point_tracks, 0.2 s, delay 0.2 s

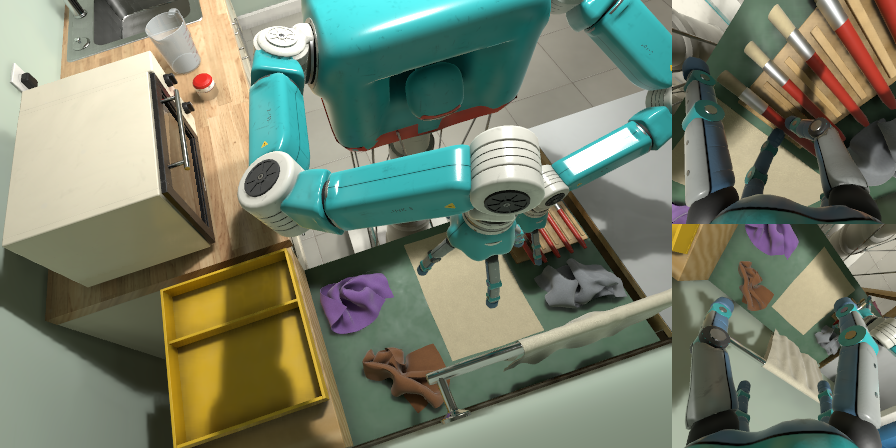R 197 46 589, 14 46 88, 96 -29 0, 126, tips 0 -73 123, 72 0 123, 0 72 123, -72 0 123. L 467 20 1029, 14 46 88, 95 -32 2, 6, tips 0 11 124, 91 0 113, 0 -8 124, -91 0 113. Base. Camera 1773, -14 -46 -88
0: (485.4, 215.4, 0.483)
1: (421.7, 268.4, 0.589)
2: (517.4, 239.9, 0.589)
3: (0.000, -0.073, 0.123)
4: (0.072, 0.000, 0.123)
5: (0.000, 0.072, 0.123)
6: (-0.072, 0.000, 0.123)
10: (531.2, 207.7, 0.924)
11: (522.6, 229.4, 1.029)
12: (513.0, 232.6, 1.029)
13: (0.000, 0.011, 0.124)
14: (0.091, 0.000, 0.113)
15: (0.000, -0.008, 0.124)
16: (-0.091, 0.000, 0.113)
base: (0.000, 0.000, 0.000)

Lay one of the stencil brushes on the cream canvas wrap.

0: (485.3, 215.5, 0.484)
1: (421.7, 268.5, 0.589)
2: (517.3, 240.1, 0.589)
10: (531.5, 207.1, 0.922)
11: (521.6, 229.2, 1.028)
12: (514.3, 231.7, 1.027)
13: (0.000, 0.002, 0.120)
14: (0.091, 0.000, 0.114)
15: (0.000, 0.001, 0.118)
16: (-0.091, 0.000, 0.114)
base: (0.000, 0.000, 0.001)
